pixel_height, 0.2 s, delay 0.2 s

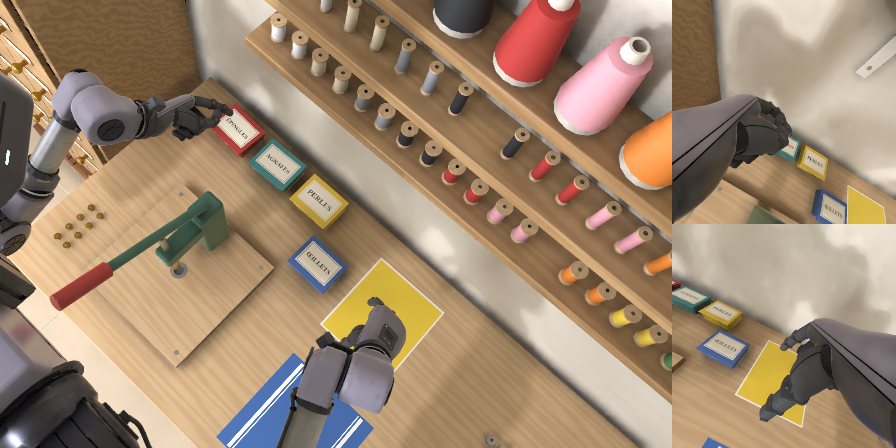R 147 1121 205, -22 96 16, 65 2 76, 59, tips 15 -4 125, 25 95 127, 5 44 74, -11 40 66, -27 38 59. L -122 1040 534, 76 58 -30, -11 -34 -93, 0, tips 33 -78 95, 26 -110 122, 5 -40 64, -11 -37 59, -27 -36 55. Camera 1288, 9 94 33, 100 -9 0

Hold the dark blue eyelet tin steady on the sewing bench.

R356315141512501513478t500515503i499486501m500500495r500500495l500500497 L259147228431467482500t500500500i500500500m500500500r500499500l500500500
